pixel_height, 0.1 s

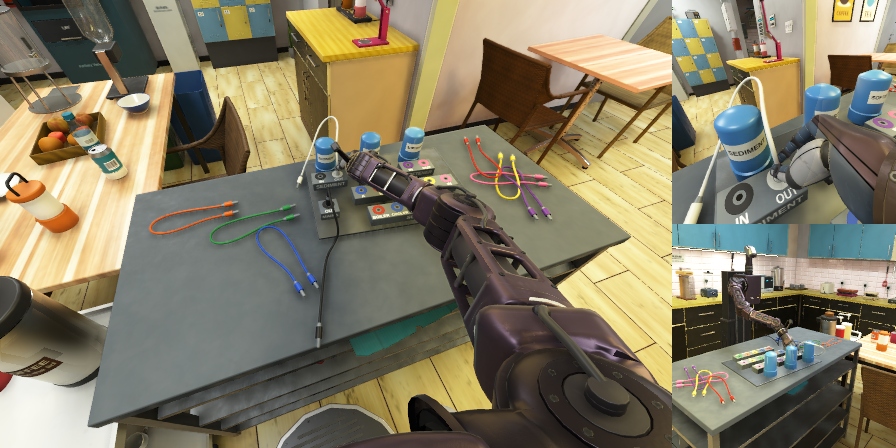R 8 506 653, -59 70 39, 55 -1 84, 0, tips 13 31 104, 13 47 105, 6 37 55, -8 36 48, -18 35 44. Base. Head -20 50. Camera 577, 0 77 64, 100 0 0

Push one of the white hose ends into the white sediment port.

R338166069500500500511t500490501i499510500m499500507r500498506l500499504 B500500500
